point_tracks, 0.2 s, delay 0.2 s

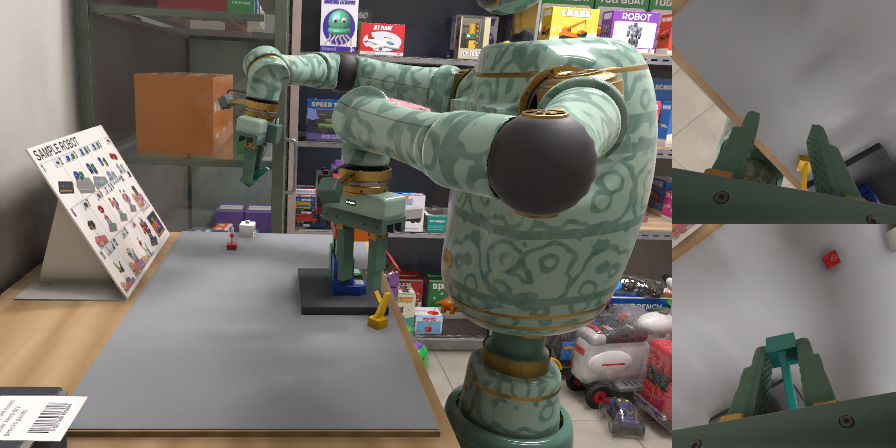R -172 -96 1200, -19 94 29, 24 -24 94, 24. L 32 72 819, -4 97 25, -70 -20 69, 44. Base. Camera 416, 5 -97 -25
0: (258.6, 115.8, 1.166)
1: (245.5, 176.8, 1.180)
2: (253.6, 173.3, 1.221)
10: (363.0, 189.4, 0.790)
11: (342.0, 269.4, 0.841)
12: (375.6, 281.7, 0.798)
base: (0.000, 0.000, 0.000)

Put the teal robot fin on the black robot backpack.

0: (276.3, 95.4, 1.107)
1: (270.0, 158.7, 1.145)
2: (268.1, 155.3, 1.162)
10: (363.1, 189.4, 0.790)
11: (342.0, 269.3, 0.841)
12: (375.7, 281.7, 0.797)
